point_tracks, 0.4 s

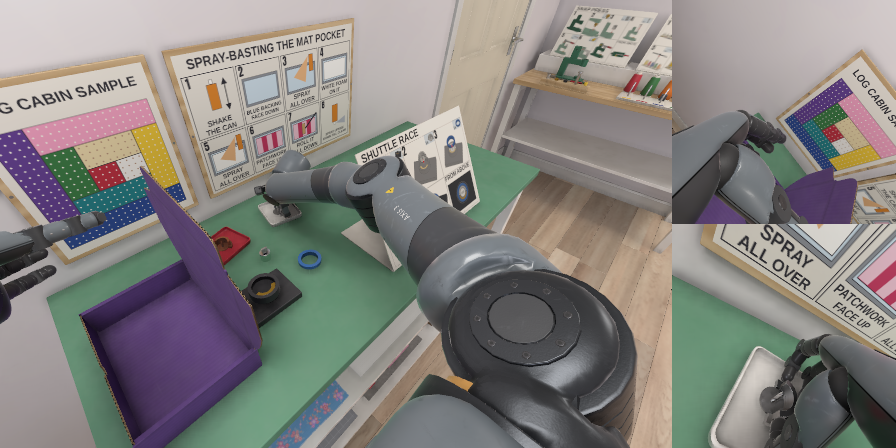R -166 -47 945, 0 75 67, -43 -60 67, 25, tips 17 18 108, 26 75 109, 6 44 75, -13 40 67. L -328 13 369, 20 -37 91, 90 -29 -31, 96, tips 17 13 122, 29 -106 123, 6 -107 125, -18 -107 121. Base. Camera 604, 0 -75 -66
0: (275.2, 173.7, 0.865)
1: (282.4, 211.7, 0.930)
2: (277.8, 203.4, 0.960)
3: (0.017, 0.018, 0.108)
4: (0.026, 0.075, 0.109)
5: (0.006, 0.044, 0.075)
6: (-0.013, 0.040, 0.067)
10: (-87.1, 292.6, 0.260)
11: (89.6, 219.8, 0.351)
12: (28.0, 247.3, 0.387)
13: (0.017, 0.013, 0.122)
14: (0.029, -0.106, 0.123)
15: (0.006, -0.107, 0.125)
16: (-0.018, -0.107, 0.121)
base: (0.000, 0.000, 0.000)

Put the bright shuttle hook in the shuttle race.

0: (275.2, 173.6, 0.865)
1: (282.2, 211.3, 0.931)
2: (278.0, 203.7, 0.959)
3: (0.018, 0.021, 0.107)
4: (0.026, 0.069, 0.107)
5: (0.006, 0.044, 0.074)
6: (-0.013, 0.041, 0.066)
10: (-87.2, 292.7, 0.260)
11: (89.6, 219.9, 0.351)
12: (28.0, 247.3, 0.387)
